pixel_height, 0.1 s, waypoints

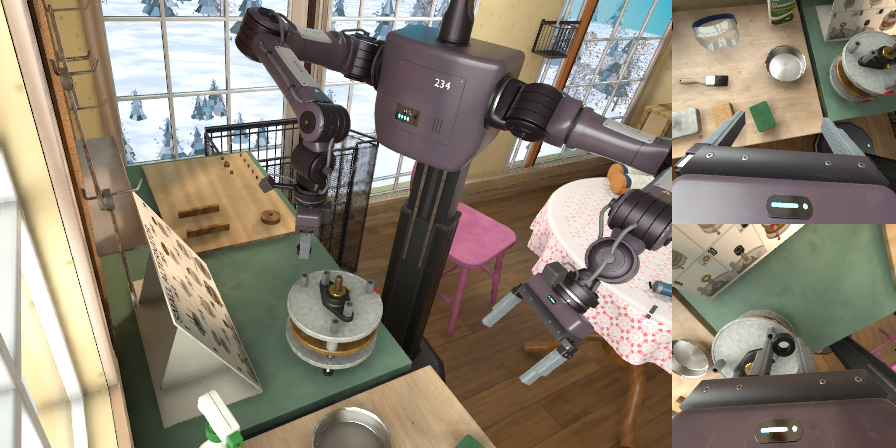R 1 621 790, -1 100 1, -1 -1 100, 31. L 350 577 517, -55 83 -14, -25 0 97, 110. Base. Camera 836, 6 57 82, 99 -11 0

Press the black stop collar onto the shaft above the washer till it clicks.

R325255228499484499469 L507345259499500500500 B500500500
